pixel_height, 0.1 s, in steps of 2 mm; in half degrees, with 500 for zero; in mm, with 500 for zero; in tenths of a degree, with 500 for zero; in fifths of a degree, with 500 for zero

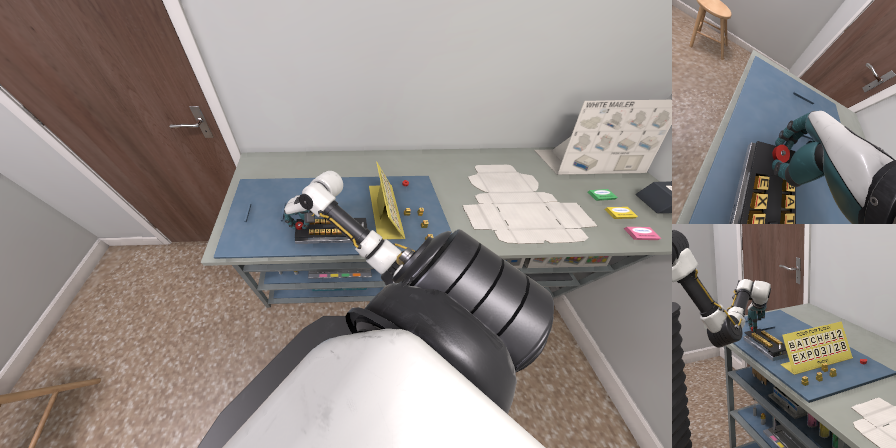R -129 629 471, 0 100 -1, -96 1 27, 21, tips 15 30 124, 24 64 125, 6 66 125, -10 40 60, -21 39 54. Base. Head -46 53. Camera 1548, 0 80 60, 100 0 0

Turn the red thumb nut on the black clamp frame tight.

R298224459500558500485t502513497i498492498m500494498r500501498l500500499 B500500500
